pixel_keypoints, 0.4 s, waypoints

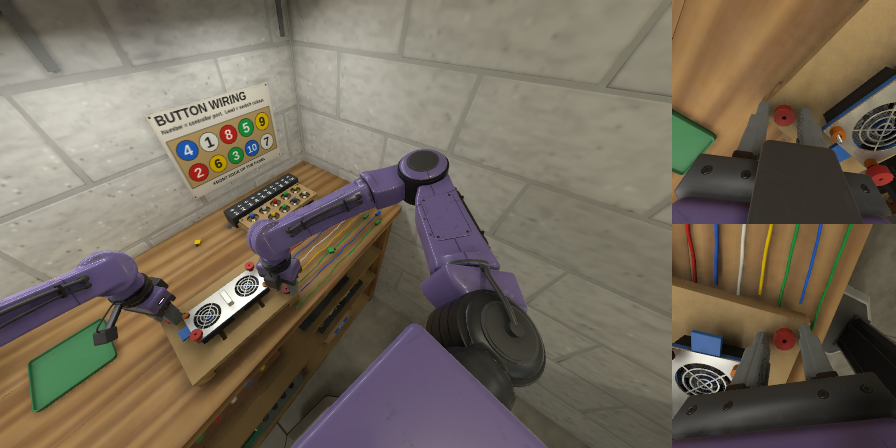R -138 175 618, 0 69 73, 96 20 -19, 36. L -422 233 564, 0 69 72, 98 13 -13, 36. Base. Camera 629, 0 -69 -72

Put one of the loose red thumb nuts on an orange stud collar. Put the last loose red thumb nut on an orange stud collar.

R442558508440591507459599507 L305605509344640508324634508 B500500500
